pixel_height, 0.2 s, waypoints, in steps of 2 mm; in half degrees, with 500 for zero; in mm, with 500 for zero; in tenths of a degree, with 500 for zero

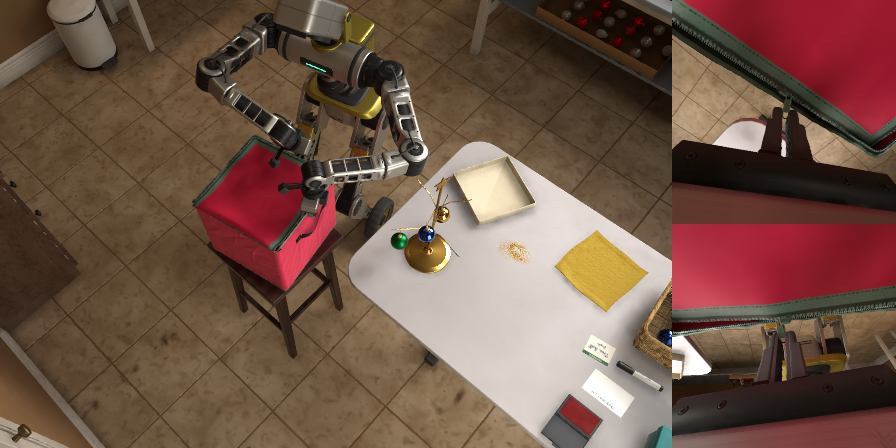R -154 1613 1184, 20 91 37, -90 2 44, 7. L -119 1614 956, -8 100 2, 20 0 98, 7. Base. Camera 2569, -3 87 49, 100 3 0

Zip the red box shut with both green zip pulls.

R301153478499506500493 L307214478500505501493 B500500500
